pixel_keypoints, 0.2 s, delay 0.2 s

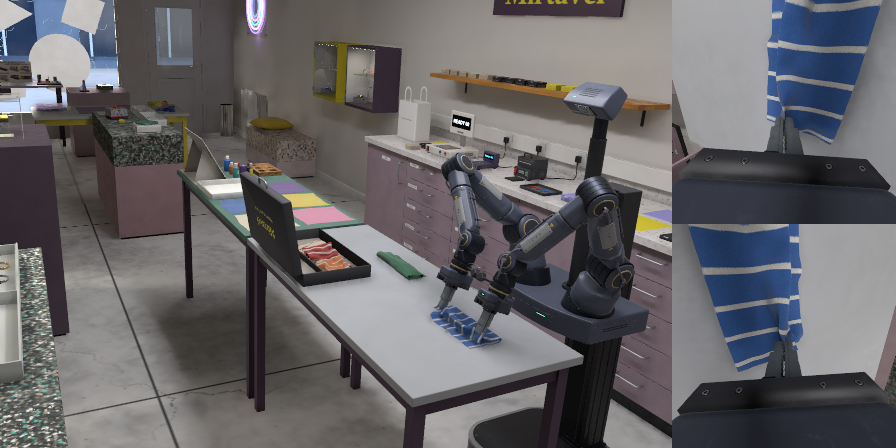R 354 265 2136, -40 91 10, -81 -30 -51, 2. L 440 322 1963, -40 91 10, 81 30 51, 2. Base. Camera 1774, 4 -95 -30

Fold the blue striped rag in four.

R612578496605629501601629503 L651614496641669501638668503 B500500500
